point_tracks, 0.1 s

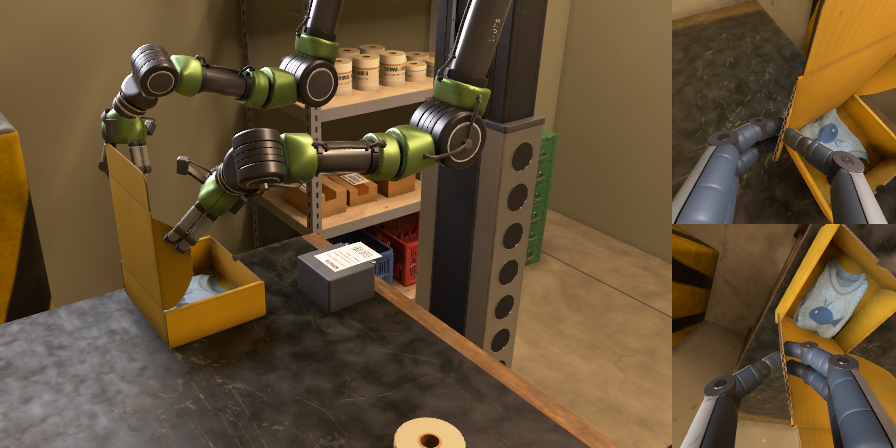R -409 -70 1376, -4 98 18, 93 10 -34, 0, tips 0 -7 142, 12 6 144, -12 7 144. L -264 25 1181, -68 67 30, 0 -41 91, 0, tips 0 6 141, 12 -6 143, -12 -10 144. Base. Camera 1612, 0 -90 -44
0: (122.7, 124.3, 1.354)
1: (119.2, 186.4, 1.379)
2: (127.8, 187.3, 1.372)
3: (0.000, -0.007, 0.142)
4: (0.012, 0.006, 0.144)
5: (-0.012, 0.007, 0.144)
10: (221.2, 188.7, 1.145)
11: (177.0, 235.8, 1.190)
12: (174.5, 241.0, 1.172)
13: (0.000, 0.006, 0.141)
14: (0.012, -0.006, 0.143)
15: (-0.012, -0.010, 0.144)
base: (0.000, 0.000, 0.000)

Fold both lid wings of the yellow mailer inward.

0: (124.1, 125.1, 1.353)
1: (120.5, 187.3, 1.378)
2: (128.9, 188.2, 1.370)
3: (0.000, 0.008, 0.134)
4: (0.012, -0.007, 0.138)
5: (-0.012, -0.006, 0.138)
10: (220.8, 188.2, 1.150)
11: (175.9, 235.3, 1.193)
12: (173.9, 240.5, 1.175)
13: (0.000, -0.006, 0.136)
14: (0.012, 0.007, 0.137)
15: (-0.012, 0.006, 0.137)
